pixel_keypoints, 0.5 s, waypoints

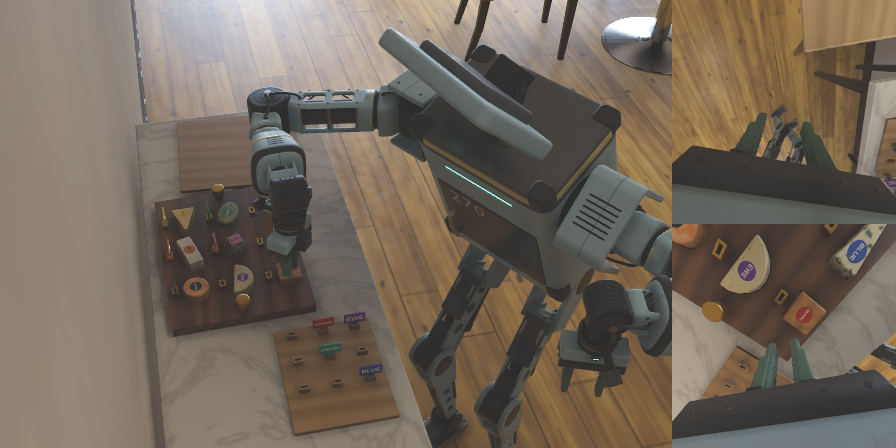R -99 93 1873, -3 73 68, 45 -60 66, 19. L 437 289 1548, -1 73 68, -99 -12 11, 48. Base. Camera 1441, 1 -73 -68

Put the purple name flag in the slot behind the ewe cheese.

R517552467516622468513602469 L757676500724736500762744500 B500500500
